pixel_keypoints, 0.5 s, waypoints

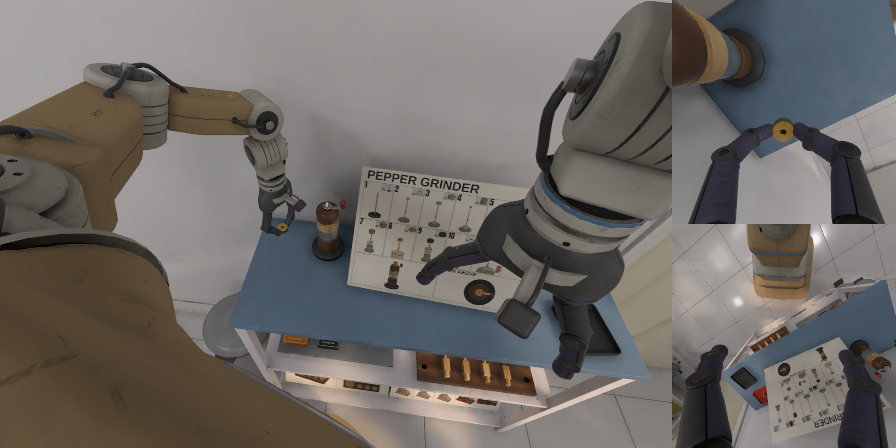R 156 94 324, 0 65 76, -75 -50 43, 126, tips 0 -74 146, 0 74 147. L -135 7 793, 1 65 76, -57 63 -53, 18, tips 0 17 146, 0 -18 146. Base. Head 41 49. Camera 713, 0 -65 -76

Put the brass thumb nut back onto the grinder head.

R709530501726709501588575501 L457390387461461402465451398t500486494i500523490 B500500500
